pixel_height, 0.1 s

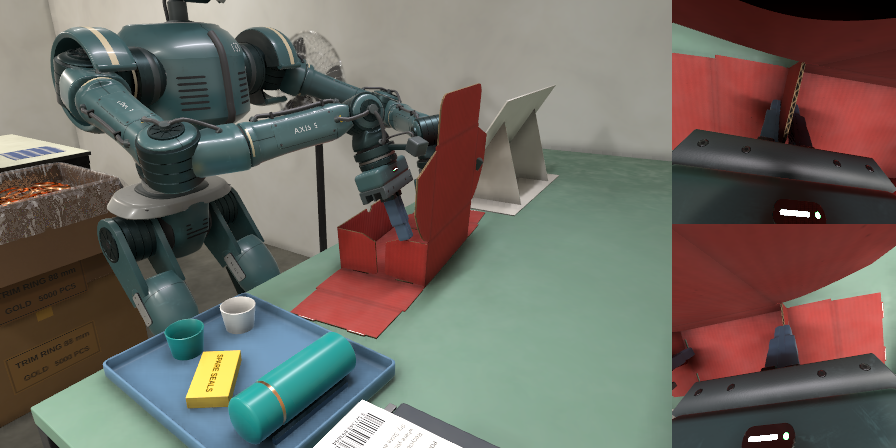R 106 306 763, 33 93 -17, -49 2 -87, 0. L 220 385 981, 16 98 -11, -56 -1 -83, 13. Base. Camera 401, -1 35 94, 100 3 0

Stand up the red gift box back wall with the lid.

R403235088500500501501 L442229009501500501489
